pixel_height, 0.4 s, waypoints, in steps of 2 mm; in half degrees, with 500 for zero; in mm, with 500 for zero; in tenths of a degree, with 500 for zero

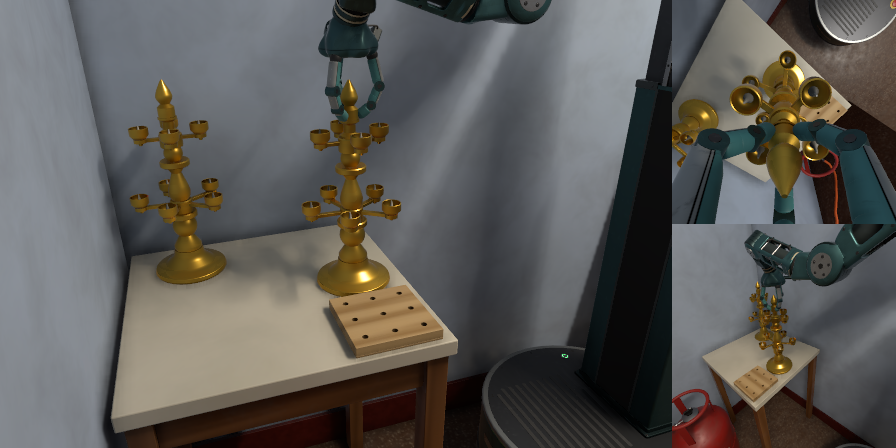R 18 193 922, 0 100 -1, 45 -1 -89, 24, tips 0 -19 151, 17 10 151, -19 11 151. Base. Camera 1252, -1 41 91, 100 3 0

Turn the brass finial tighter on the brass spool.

R348111529500523500485t500520489i474485482m529483480 B500500500
